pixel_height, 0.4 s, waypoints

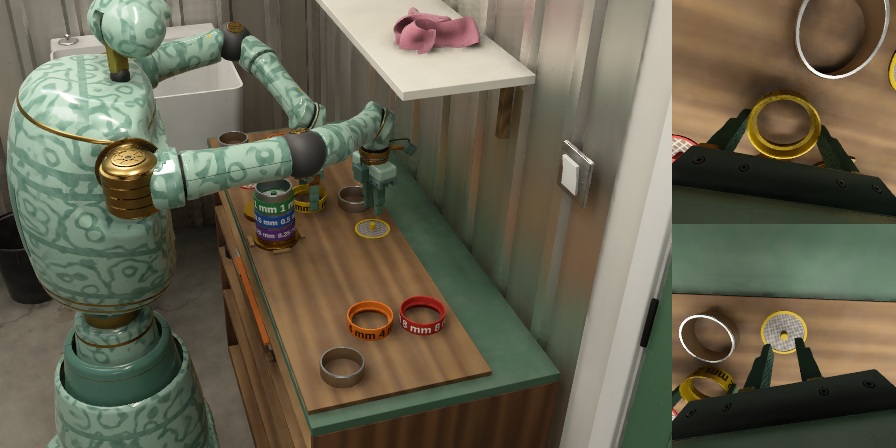R 83 1000 1610, 1 100 -1, 53 -2 -85, 31. L -69 1036 1716, -1 100 0, 29 0 -96, 88. Base. Camera 1076, 0 55 84, 100 0 0

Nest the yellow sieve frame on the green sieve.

R372205077 L296154177500500500490 B500500500
